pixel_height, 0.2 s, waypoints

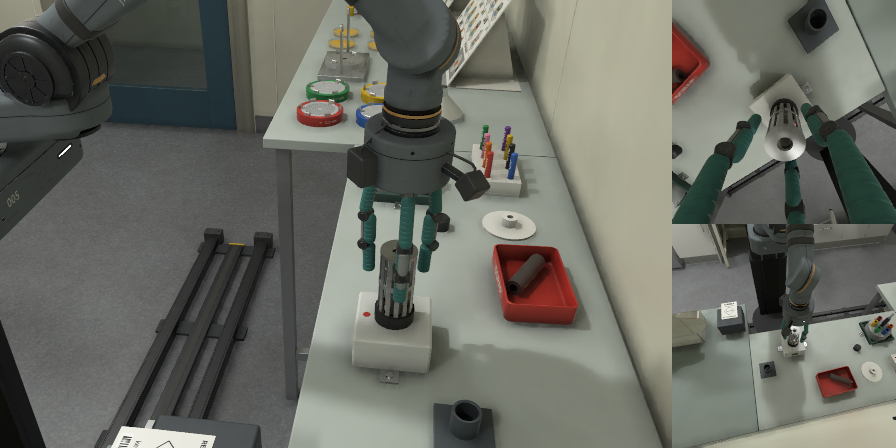R 84 488 647, -1 100 0, -2 0 -100, 66. Base. Camera 613, 1 54 84, 100 -1 0

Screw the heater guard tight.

R397237175500484498503 B500500500
